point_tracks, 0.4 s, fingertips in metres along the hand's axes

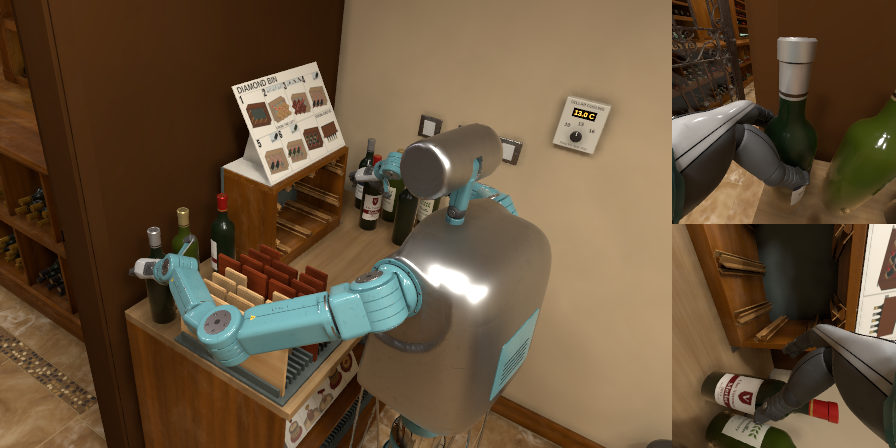R 113 -128 1829, 14 38 91, -91 -30 27, 95, tips 15 -9 124, 21 99 126, 4 102 126. L -481 131 1402, -5 26 96, 99 10 3, 67, tips 17 -6 125, 21 -88 125, 4 -88 126. Base. Camera 1053, 10 -85 -52
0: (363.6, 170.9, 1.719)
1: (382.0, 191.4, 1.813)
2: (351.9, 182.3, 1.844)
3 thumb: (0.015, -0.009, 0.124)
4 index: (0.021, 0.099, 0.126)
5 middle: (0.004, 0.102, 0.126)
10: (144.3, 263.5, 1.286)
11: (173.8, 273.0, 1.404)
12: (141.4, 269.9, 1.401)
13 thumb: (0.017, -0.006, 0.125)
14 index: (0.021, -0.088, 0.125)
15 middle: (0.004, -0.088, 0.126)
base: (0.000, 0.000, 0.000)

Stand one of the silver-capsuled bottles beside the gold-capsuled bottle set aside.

0: (363.7, 170.8, 1.719)
1: (382.2, 191.4, 1.813)
2: (351.9, 182.2, 1.844)
3 thumb: (0.015, -0.009, 0.125)
4 index: (0.021, 0.102, 0.125)
5 middle: (0.004, 0.103, 0.126)
10: (144.4, 263.2, 1.287)
11: (171.3, 272.5, 1.404)
12: (144.4, 270.0, 1.402)
13 thumb: (0.018, -0.032, 0.122)
14 index: (0.020, -0.072, 0.124)
15 middle: (0.004, -0.079, 0.125)
